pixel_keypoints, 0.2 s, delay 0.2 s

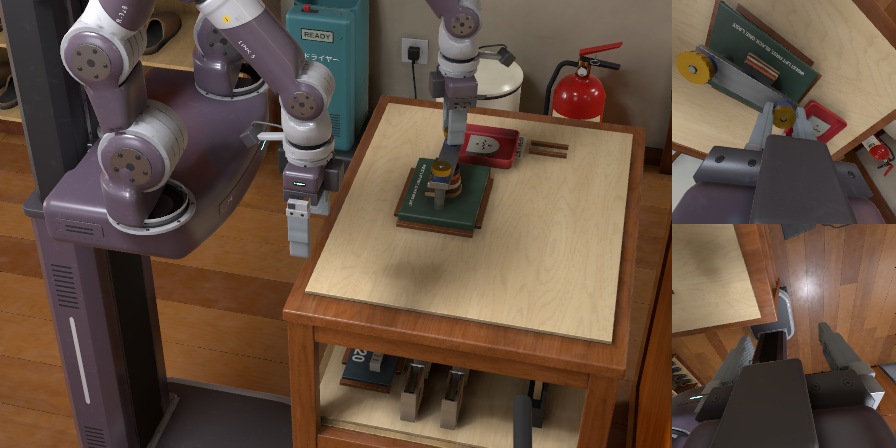R -37 4 1608, 0 80 60, -25 58 -78, 94. L 205 -162 1957, 0 80 60, -13 -59 79, 30. Base. Camera 1162, -1 -80 -60

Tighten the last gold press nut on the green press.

R472399500 L620272500607349502625375498 B500500500
